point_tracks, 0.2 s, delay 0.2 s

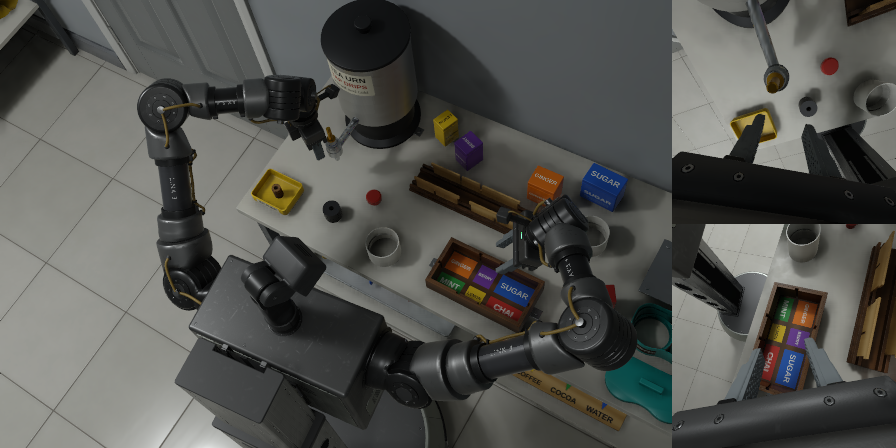R 355 69 1743, -38 38 84, 9 -89 44, 50. L -49 -181 1903, 17 45 88, 43 77 -48, 47. Base. Camera 2540, -17 -45 -88
0: (534.6, 234.9, 1.641)
1: (501.7, 270.8, 1.727)
2: (501.6, 240.7, 1.758)
10: (303.0, 116.0, 1.798)
11: (319.8, 155.4, 1.887)
12: (307.8, 134.6, 1.919)
base: (0.000, 0.000, 0.000)

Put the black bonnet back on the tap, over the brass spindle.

0: (534.8, 234.9, 1.642)
1: (502.0, 270.8, 1.727)
2: (501.9, 240.7, 1.759)
10: (309.2, 155.2, 1.844)
11: (326.3, 194.2, 1.930)
12: (312.5, 169.0, 1.968)
